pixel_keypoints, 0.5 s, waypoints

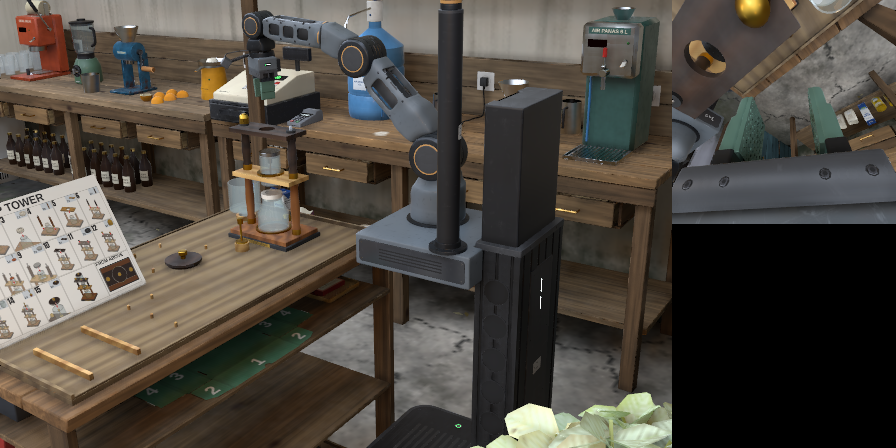R -199 -365 2257, 5 93 35, -40 -30 86, 44. Base. Camera 833, -4 -94 -34

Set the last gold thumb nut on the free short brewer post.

R439255514453319523432317507
